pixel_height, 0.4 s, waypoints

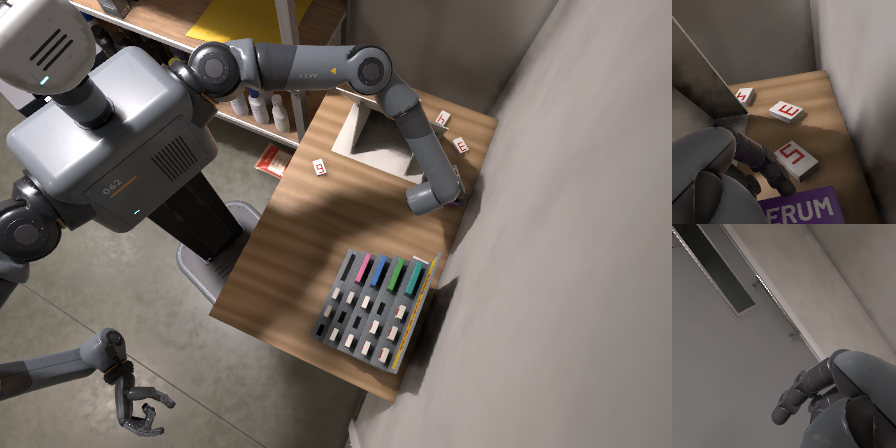R -395 1030 -130, 93 21 -29, -26 -14 -95, 23, tips 16 19 123, 26 74 125, 6 44 75, -13 40 67. L 317 1109 457, 40 91 -8, -10 -5 -99, 27, tips 16 -16 124, 26 -76 125, 6 -44 68, -13 -40 59. Base. Camera 1145, 0 95 31, 100 0 0

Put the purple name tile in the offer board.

R162416116500500500501t500500500i500500500m500500500r500500500 L439193043500504499485t503481497i499518496m500500497r500499497 B500500500
